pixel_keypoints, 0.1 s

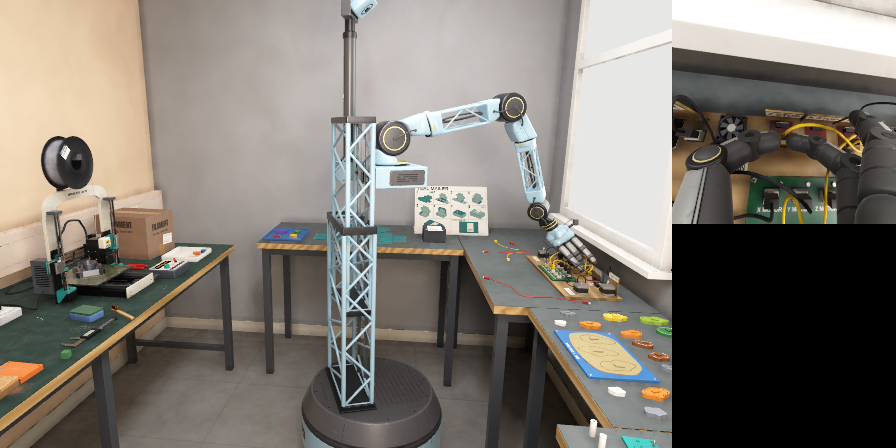R 1045 155 1990, 61 79 0, -13 10 -99, 6, tips 0 -16 160, 30 93 177, 0 13 162, -30 93 177. Base. Camera 635, 0 -98 -21

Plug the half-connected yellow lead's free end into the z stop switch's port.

R722519500738551497740553503t500511493i500500500m500483490r500500499 B500500500
